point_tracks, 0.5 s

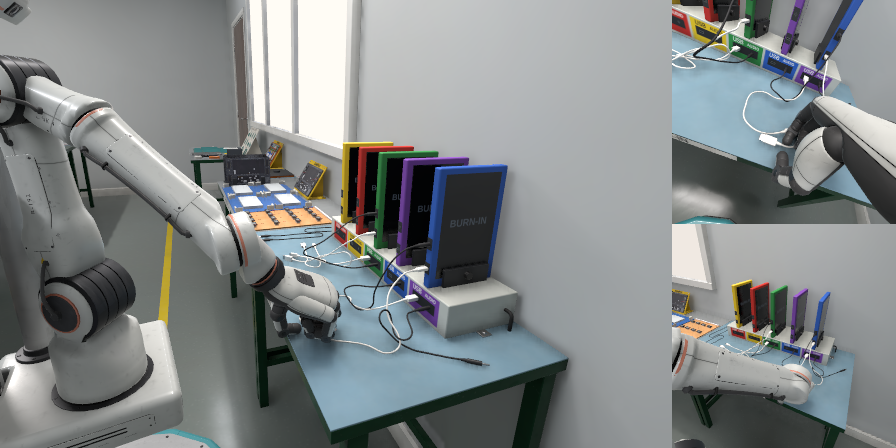R -64 225 780, -9 84 53, 96 -7 28, 4, tips 25 48 155, 25 85 157, 9 61 106, -14 57 94, -30 55 85. Base. Camera 452, 2 -95 -30
0: (307.4, 288.2, 0.717)
1: (298.6, 332.9, 0.777)
2: (309.8, 331.1, 0.783)
3: (0.025, 0.048, 0.155)
4: (0.025, 0.085, 0.157)
5: (0.009, 0.061, 0.106)
6: (-0.014, 0.057, 0.094)
7: (-0.030, 0.055, 0.085)
base: (0.000, 0.000, 0.000)

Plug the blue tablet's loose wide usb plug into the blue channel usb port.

0: (308.5, 286.9, 0.724)
1: (300.5, 331.1, 0.784)
2: (309.9, 329.7, 0.790)
3: (0.024, 0.056, 0.154)
4: (0.026, 0.076, 0.157)
